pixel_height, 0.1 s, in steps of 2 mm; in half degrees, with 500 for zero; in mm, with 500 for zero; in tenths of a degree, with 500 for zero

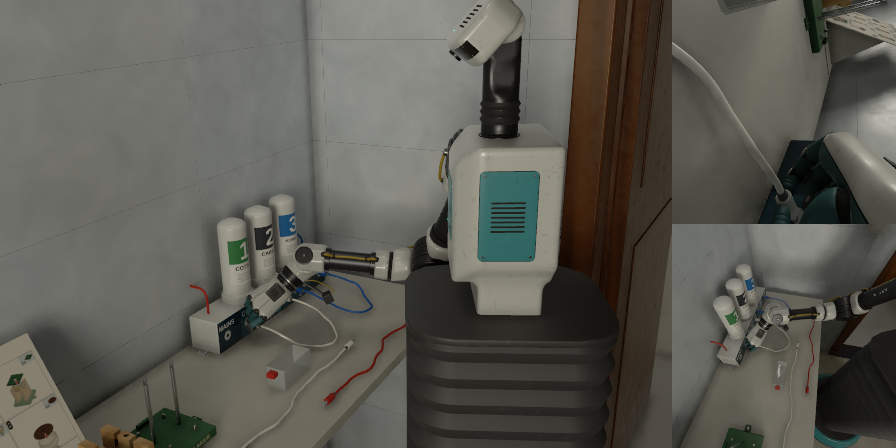R -239 796 1533, -55 78 30, -49 0 -87, 3, tips 18 34 106, 18 59 108, 7 45 62, -10 43 55, -22 42 51. Base. Camera 1646, -1 33 95, 100 4 0

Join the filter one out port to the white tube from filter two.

R253325425500500500497t501514492i504484489m500500500r500500500l500500500 B500500500
